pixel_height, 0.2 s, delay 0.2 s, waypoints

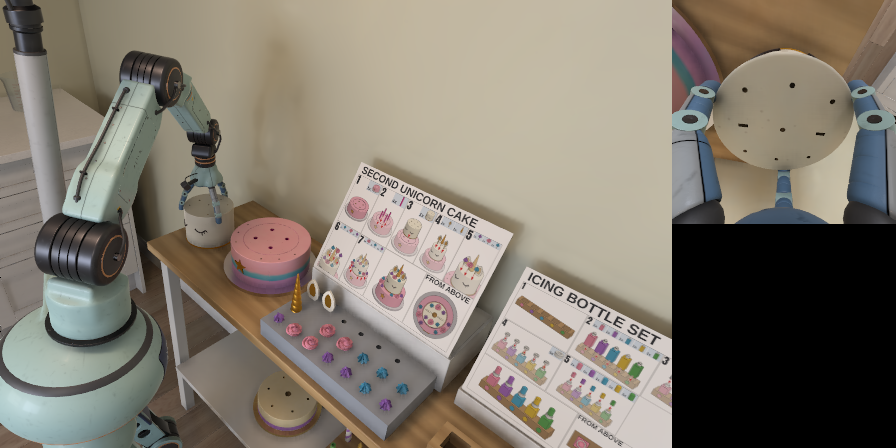R -330 790 1268, 0 100 0, -55 0 83, 142, tips 0 -80 146, 70 40 147, -70 40 147. Base. Camera 845, 5 54 84, 100 -8 0

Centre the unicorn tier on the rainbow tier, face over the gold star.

R199212054500500500488t500507502i488494504m512493504 B500500500
